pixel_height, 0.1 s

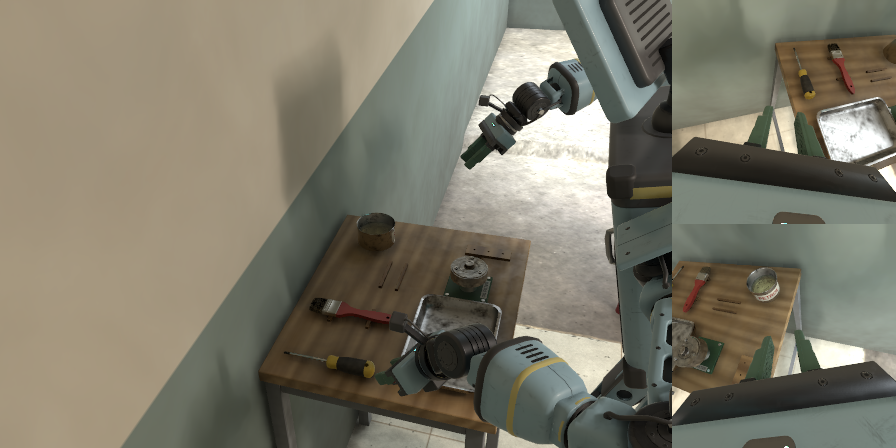R 279 871 1491, -71 70 -7, -9 1 100, 30. L 36 874 798, -51 71 49, 69 0 72, 31. Base. Camera 1053, -4 57 82, 100 7 0

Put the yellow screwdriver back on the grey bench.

done
